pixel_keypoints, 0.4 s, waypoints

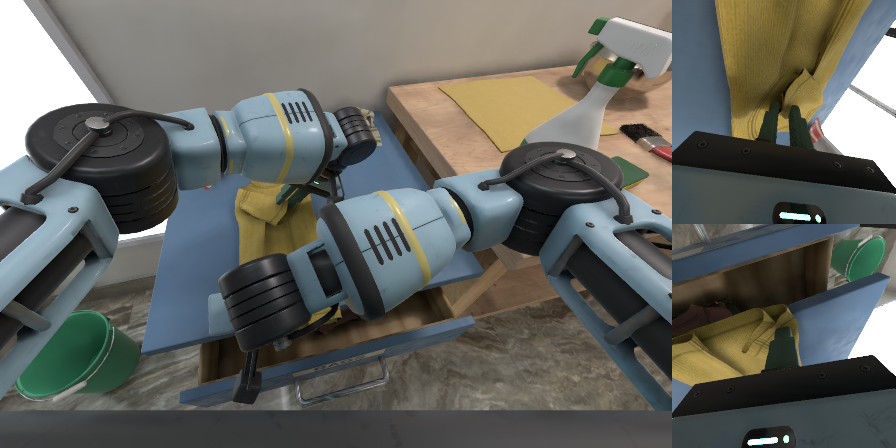R -137 146 429, -34 36 87, -92 5 -38, 0. L -108 -52 564, -63 44 64, -77 -23 -60, 16. Base. Head 0 52. Camera 569, 0 -62 -79

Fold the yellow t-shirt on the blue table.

R422622502422630501410633501 L490405497449451500464458499
